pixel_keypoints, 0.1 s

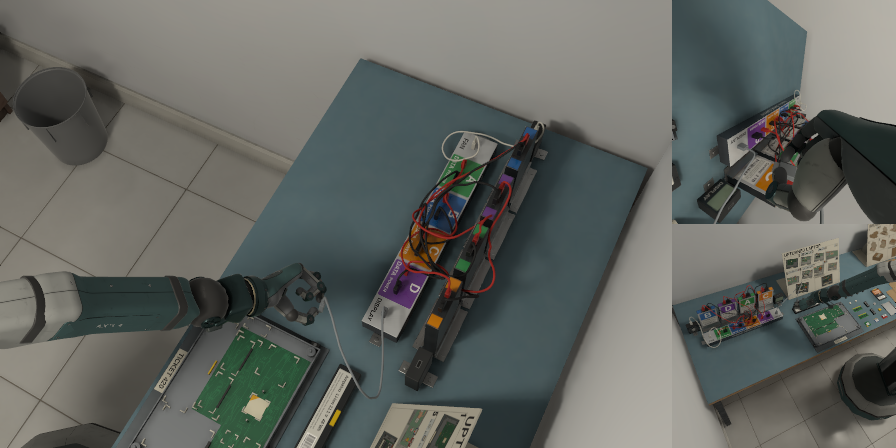R -23 144 1329, 74 54 40, 32 -80 50, 4, tips 18 33 107, 18 59 109, 6 45 62. Base. Camera 1431, -7 -44 -89

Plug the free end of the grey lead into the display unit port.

R432569501484629501487615499t500507496i501494497m500500500 B500500556
